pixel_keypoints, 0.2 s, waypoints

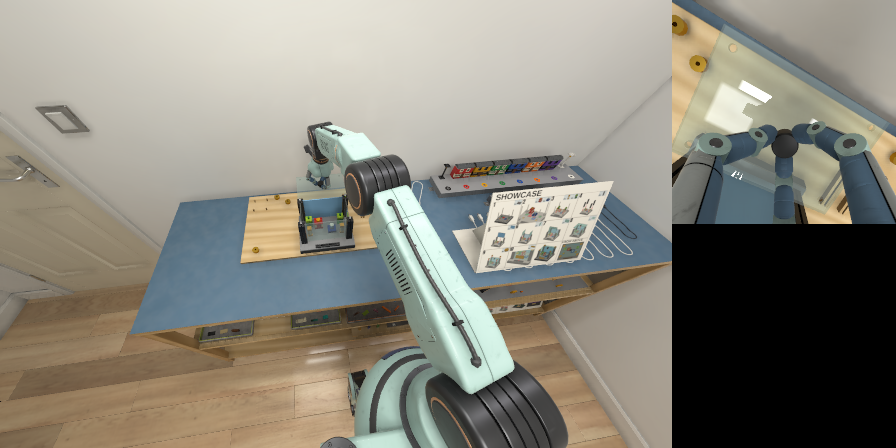R -65 -170 920, -8 41 91, 99 -8 12, 19, tips 0 -16 146, 15 9 146, -17 10 146. Base. Head -7 53. Camera 764, 0 -60 -80

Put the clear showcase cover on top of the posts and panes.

R483391436480423445486423443t500520489i475485483m525486484 B500500500
